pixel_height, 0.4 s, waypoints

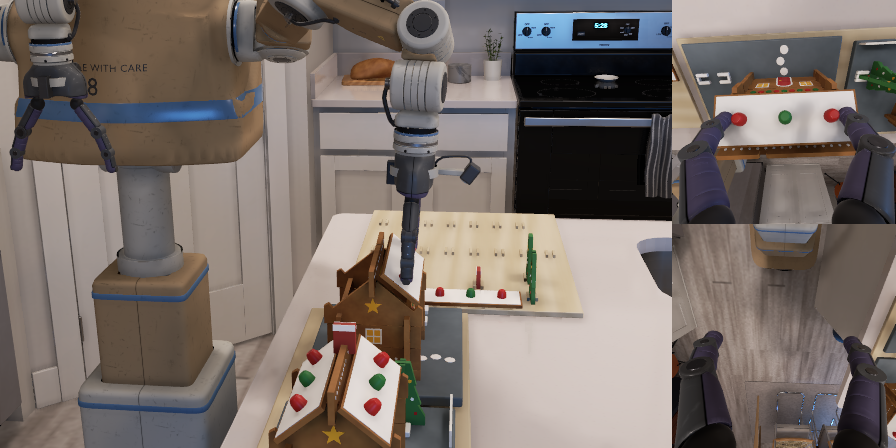R -411 314 1306, 0 100 0, 99 0 -13, 126, tips 0 -74 146, 0 74 147. L 94 423 1172, -4 100 0, -13 0 -99, 114, tips 0 67 147, 0 -64 147. Base. Camera 604, -1 30 95, 100 2 0

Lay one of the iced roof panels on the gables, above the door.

R063162291500500500500 L406262170500500500485t500491501i500514502 B500500500
